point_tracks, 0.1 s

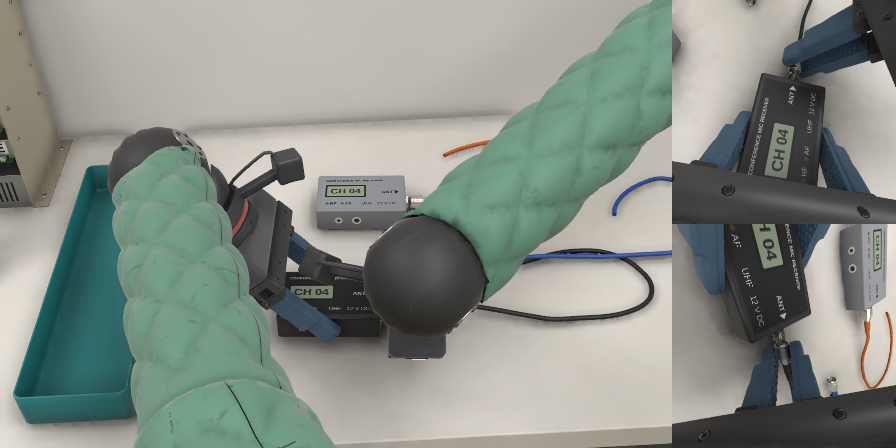R 73 77 794, 4 19 98, 1 -98 19, 14. L -9 76 802, 70 56 45, -3 65 -76, 65. Camera 598, -3 -76 -65
0: (415.8, 288.9, 0.676)
1: (409.4, 319.3, 0.791)
2: (409.0, 284.6, 0.797)
10: (234.2, 232.5, 0.749)
11: (323.5, 331.8, 0.770)
12: (327.2, 269.9, 0.835)

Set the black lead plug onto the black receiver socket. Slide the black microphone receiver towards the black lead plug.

0: (412.4, 288.1, 0.676)
1: (405.9, 311.4, 0.792)
2: (405.5, 291.0, 0.796)
10: (233.8, 233.3, 0.749)
11: (323.3, 329.1, 0.774)
12: (326.7, 273.5, 0.832)
